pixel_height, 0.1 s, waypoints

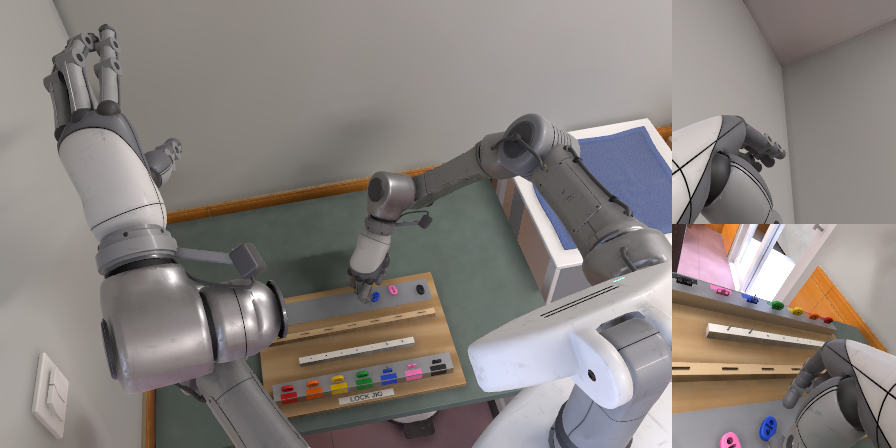R -8 1196 825, 0 100 0, -52 0 -85, 16, tips 16 28 123, 18 73 124, 7 47 80, -11 44 71. L -212 382 493, -4 17 98, 37 92 -14, 104, tips 9 10 133, 25 -112 135, 6 -113 135, -11 -113 131. Base. Camera 1235, -6 76 65, 100 8 0

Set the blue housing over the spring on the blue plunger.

R374294025500500500499t501500500i500500500m500500500r500500499 L140097852 B500500500
